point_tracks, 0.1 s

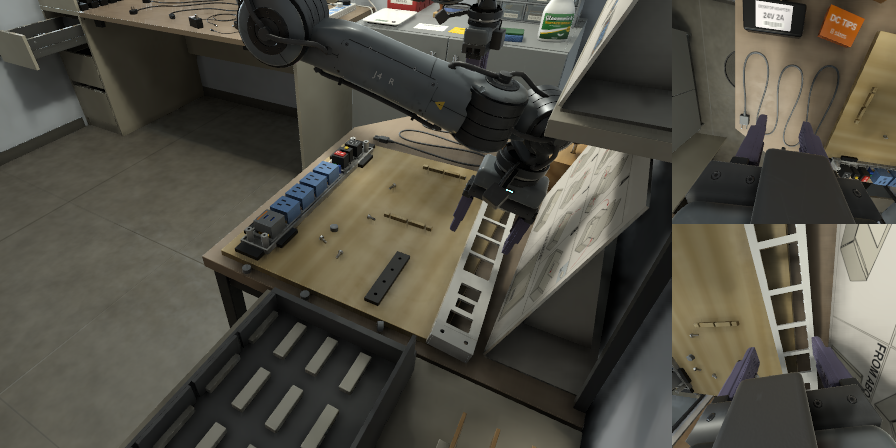R 235 13 714, -15 70 70, 88 42 -22, 76. L 310 -321 1003, 3 78 63, -51 55 -66, 47. Base. Camera 531, -3 -78 -63
0: (514.0, 173.0, 0.630)
1: (453.2, 218.8, 0.724)
2: (510.6, 244.1, 0.703)
10: (482.0, 24.0, 0.927)
11: (467.9, 85.6, 0.980)
12: (477.0, 75.4, 1.025)
base: (0.000, 0.000, 0.000)

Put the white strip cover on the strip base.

0: (521.9, 179.6, 0.630)
1: (460.4, 224.8, 0.725)
2: (518.1, 250.0, 0.703)
10: (481.7, 24.0, 0.928)
11: (467.5, 85.6, 0.981)
12: (476.6, 75.5, 1.025)
